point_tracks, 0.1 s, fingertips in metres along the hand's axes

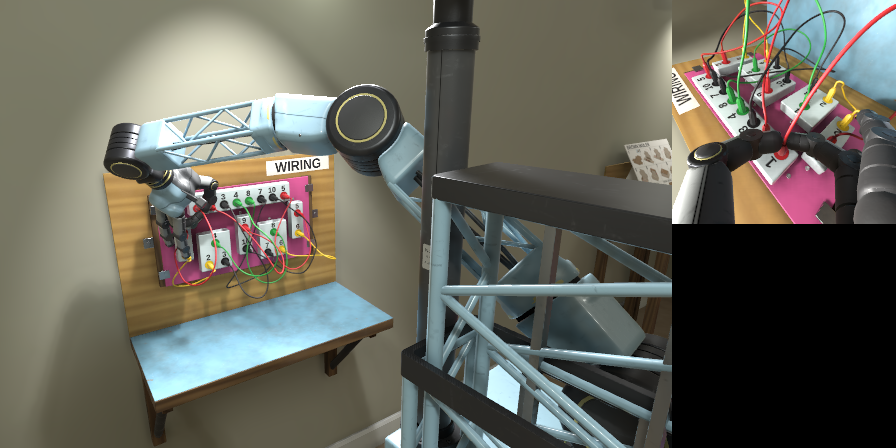R -322 -26 1101, 24 40 89, -57 80 -21, 1, tips 0 -13 156, 30 102 173, 0 11 159, -30 103 173. Base. Camera 1342, -1 -96 -29
0: (175.4, 189.4, 0.995)
1: (205.2, 208.9, 1.104)
2: (199.9, 215.6, 1.099)
3 thumb: (0.000, -0.013, 0.156)
4 index: (0.030, 0.102, 0.173)
5 middle: (0.000, 0.011, 0.159)
6 ring: (-0.030, 0.103, 0.173)
base: (0.000, 0.000, 0.000)

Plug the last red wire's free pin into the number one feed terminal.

0: (172.5, 189.6, 1.002)
1: (202.5, 209.2, 1.110)
2: (197.4, 215.7, 1.106)
3 thumb: (0.000, 0.001, 0.149)
4 index: (0.030, 0.098, 0.176)
5 middle: (0.000, -0.014, 0.143)
6 ring: (-0.030, 0.097, 0.175)
